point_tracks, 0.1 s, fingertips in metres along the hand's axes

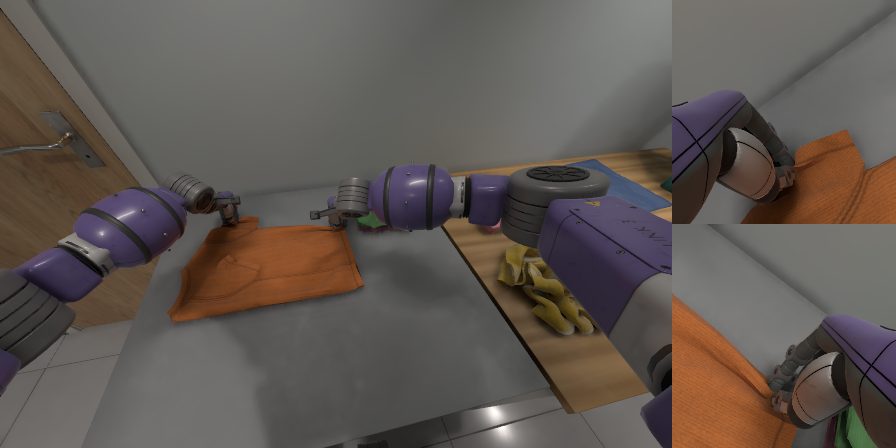R 1 7 659, 0 68 73, -19 -72 67, 0, tips 17 44 122, 25 55 125, 4 54 124, -13 50 122. L -305 -8 672, 0 68 73, 19 72 -67, 0, tips 16 -46 121, 19 -58 125, 4 -54 124, -12 -51 122. Base. Head -11 47. Camera 1282, 0 -68 -73
0: (335.4, 193.9, 0.571)
1: (335.9, 228.0, 0.652)
2: (334.6, 223.1, 0.666)
3 thumb: (0.017, 0.044, 0.122)
4 index: (0.025, 0.055, 0.125)
5 middle: (0.004, 0.054, 0.124)
6 ring: (-0.013, 0.050, 0.122)
10: (218.0, 188.5, 0.584)
11: (232.9, 222.7, 0.666)
12: (233.7, 217.9, 0.679)
13 thumb: (0.016, -0.046, 0.121)
14 index: (0.019, -0.058, 0.125)
15 middle: (0.004, -0.054, 0.124)
16 ring: (-0.012, -0.051, 0.122)
base: (0.000, 0.000, 0.000)
head: (-0.199, 0.821)

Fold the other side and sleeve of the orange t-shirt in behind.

0: (335.2, 194.5, 0.573)
1: (335.8, 228.6, 0.654)
2: (334.5, 223.7, 0.667)
3 thumb: (0.019, 0.067, 0.110)
4 index: (0.020, 0.038, 0.117)
5 middle: (0.005, 0.046, 0.120)
10: (218.0, 189.4, 0.587)
11: (232.8, 223.5, 0.668)
12: (233.5, 218.7, 0.681)
13 thumb: (0.019, -0.068, 0.110)
14 index: (0.020, -0.038, 0.117)
15 middle: (0.005, -0.047, 0.121)
16 ring: (-0.012, -0.050, 0.122)
head: (-0.197, 0.821)
